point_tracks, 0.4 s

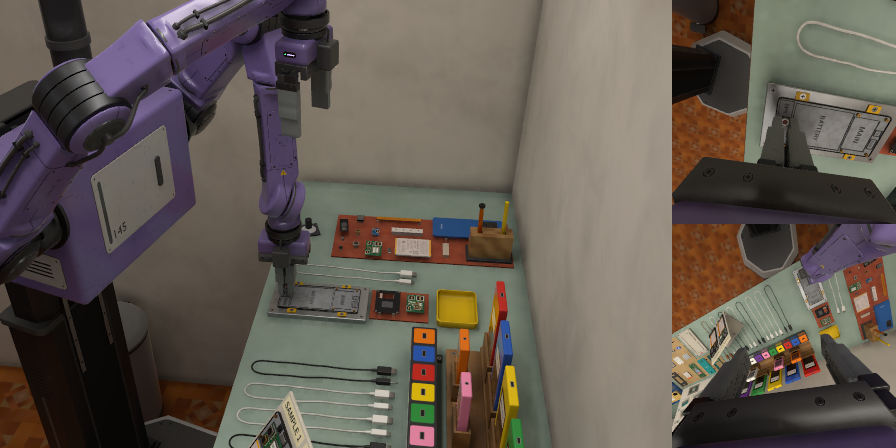R -44 -164 1063, 0 83 56, 39 -52 76, 94. L -100 123 1446, 0 82 57, 99 7 -10, 8. Base. Camera 955, 0 -83 -56
0: (303.6, 33.4, 0.996)
1: (288.7, 128.5, 1.020)
2: (321.1, 97.7, 1.107)
10: (283.0, 235.4, 1.378)
11: (292.5, 284.4, 1.445)
12: (278.6, 283.3, 1.448)
base: (0.000, 0.000, 0.000)

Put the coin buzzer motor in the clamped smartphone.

0: (304.0, 33.4, 0.996)
1: (289.1, 128.5, 1.020)
2: (321.5, 97.6, 1.107)
10: (282.2, 240.4, 1.379)
11: (290.9, 289.4, 1.445)
12: (278.2, 288.4, 1.447)
